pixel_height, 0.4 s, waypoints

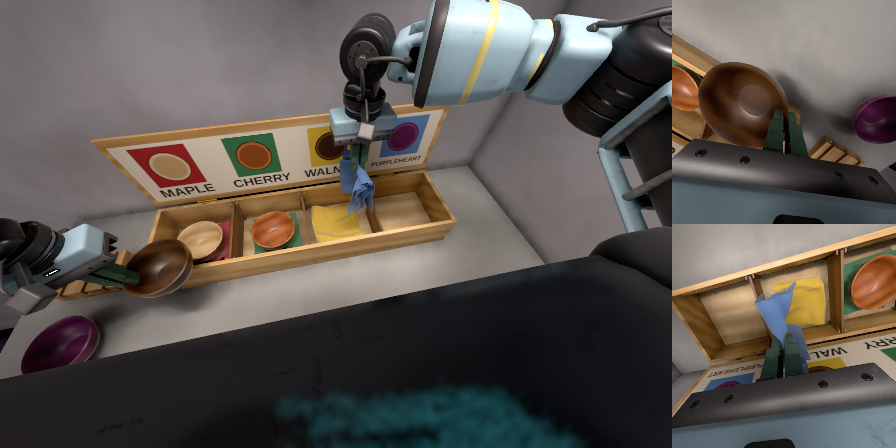R 48 330 382, 1 100 -1, -98 1 -20, 5. L -376 389 146, 15 99 8, -87 17 -46, 5. Base. Head -12 55. Camera 550, 0 82 57, 100 0 0

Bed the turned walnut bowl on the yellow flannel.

R358188152500500500495 L126279161500500500496
